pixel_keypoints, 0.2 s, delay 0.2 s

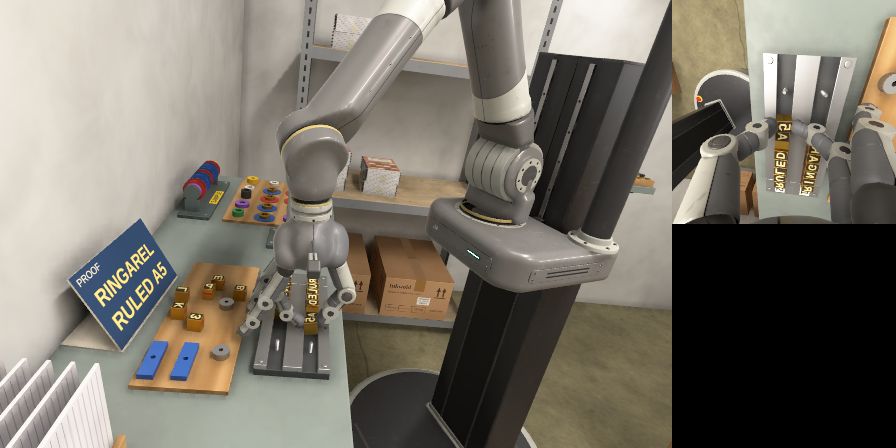R -41 149 694, -3 92 40, -100 -1 -4, 16, tips 0 -20 175, 30 103 174, 0 20 177, -30 99 175. Base. Camera 463, 13 -91 -39

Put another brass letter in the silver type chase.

R474537503484635502465635503t500499500i500501500m500500500r500500500 B500500500
